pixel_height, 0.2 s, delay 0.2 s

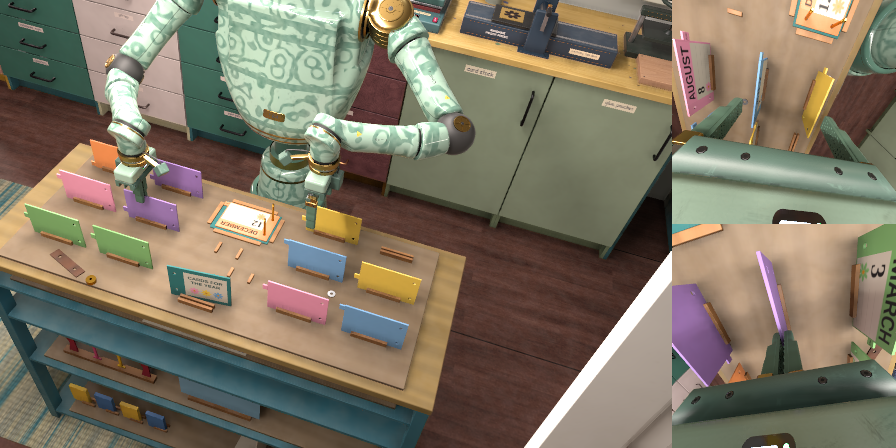R -381 1068 1085, -1 100 0, -30 0 -95, 3. L 55 978 1001, 1 100 0, 30 0 95, 110. Base. Camera 1166, 7 72 69, 100 -10 0

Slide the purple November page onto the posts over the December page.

R139188121500500500497 L318205188499500501500 B500500500
